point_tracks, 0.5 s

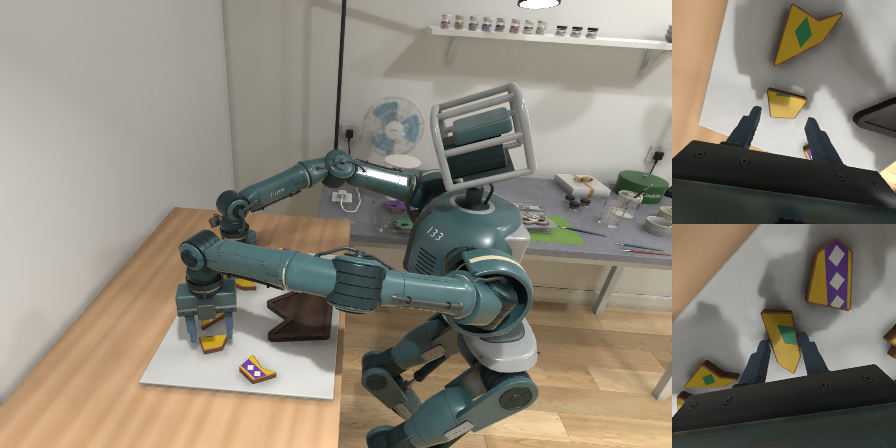R -254 139 1085, -5 87 49, 47 -41 78, 40. L -260 229 874, -6 87 49, 98 -5 20, 61. Base. Camera 695, 6 -87 -49
0: (234.3, 237.0, 1.026)
1: (229.5, 282.6, 1.061)
2: (244.6, 270.7, 1.108)
10: (205.2, 287.1, 0.815)
11: (230.8, 330.7, 0.882)
12: (190.4, 334.9, 0.865)
base: (0.000, 0.000, 0.000)

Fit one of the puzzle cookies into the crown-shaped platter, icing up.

0: (234.2, 233.8, 1.021)
1: (230.6, 278.8, 1.060)
2: (243.4, 268.8, 1.100)
10: (205.3, 287.0, 0.815)
11: (230.8, 330.6, 0.882)
12: (190.5, 334.8, 0.865)
